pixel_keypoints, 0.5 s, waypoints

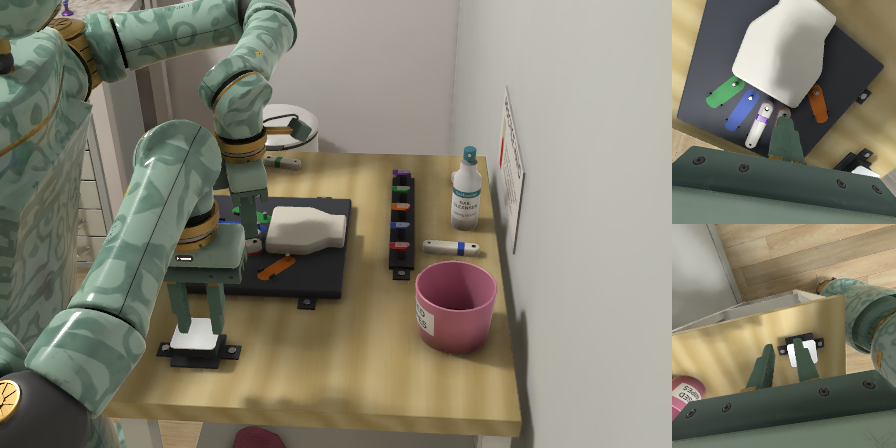R -152 109 946, 2 82 57, -100 -3 8, 27. L -121 5 1175, 3 82 57, 23 55 -80, 0. Base. Camera 725, -2 -82 -57

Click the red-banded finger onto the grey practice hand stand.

R352513500 L407403505 B500500500
